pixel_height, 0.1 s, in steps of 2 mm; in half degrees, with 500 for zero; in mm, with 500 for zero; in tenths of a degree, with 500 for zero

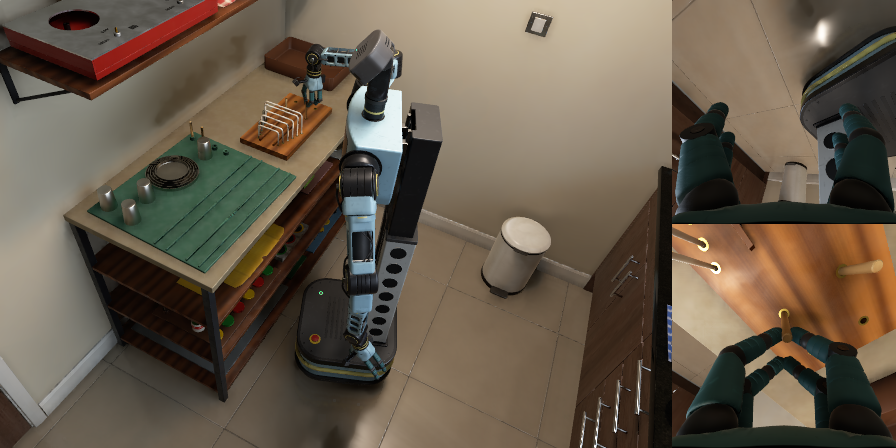R 9 1183 1853, -1 100 3, -47 -3 88, 3, tips 18 -7 131, 19 12 131, -19 5 130, -19 -6 130. L 274 1647 911, 32 95 3, -64 19 74, 112, tips 19 66 131, 19 -66 131, -19 -66 131, -19 66 131. Base. Camera 2128, 7 72 69, 100 -10 0

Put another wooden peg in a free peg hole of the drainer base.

R310102471500500500497t500511495i500480490m500485491r500516491 L366360240500500500500 B500500500
